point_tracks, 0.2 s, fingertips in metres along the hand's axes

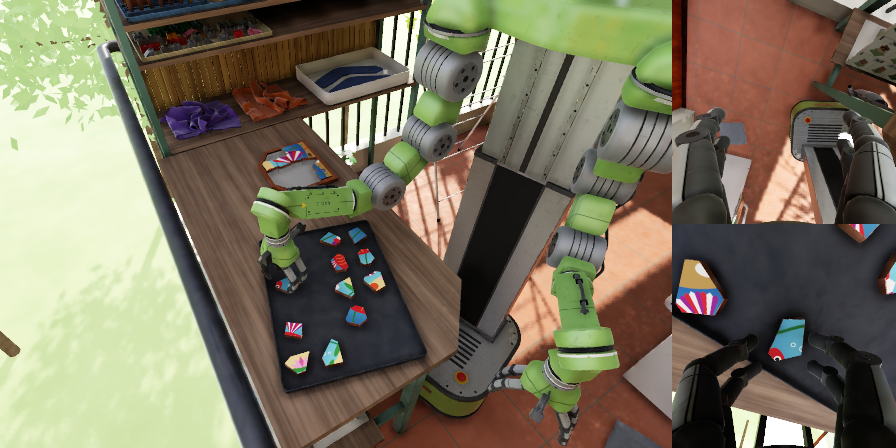R -135 140 1022, 1 70 71, 80 42 -42, 55, tips 18 -36 146, 18 35 147, -18 35 147, -18 -35 146. L 397 372 797, 1 70 72, -73 -48 48, 126, tips 18 74 147, 18 -74 147, -18 -74 147, -18 74 147. Base. Camera 872, -1 -70 -72
0: (278.5, 246.1, 0.937)
1: (272.9, 269.6, 1.038)
2: (294.3, 283.3, 1.007)
3 thumb: (0.018, -0.036, 0.146)
4 index: (0.018, 0.035, 0.147)
5 middle: (-0.018, 0.035, 0.147)
6 ring: (-0.018, -0.035, 0.146)
10: (551.9, 380.8, 0.711)
11: (495.8, 380.6, 0.832)
12: (565.4, 431.1, 0.762)
13 thumb: (0.018, 0.074, 0.147)
14 index: (0.018, -0.074, 0.147)
15 middle: (-0.018, -0.074, 0.147)
16 ring: (-0.018, 0.074, 0.147)
base: (0.000, 0.000, 0.000)

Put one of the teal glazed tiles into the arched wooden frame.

0: (279.8, 247.6, 0.943)
1: (274.6, 270.4, 1.045)
2: (295.1, 284.8, 1.011)
3 thumb: (0.018, -0.036, 0.147)
4 index: (0.018, 0.036, 0.147)
5 middle: (-0.018, 0.036, 0.147)
6 ring: (-0.018, -0.036, 0.146)
10: (551.8, 380.8, 0.711)
11: (495.7, 380.7, 0.832)
12: (565.3, 431.2, 0.762)
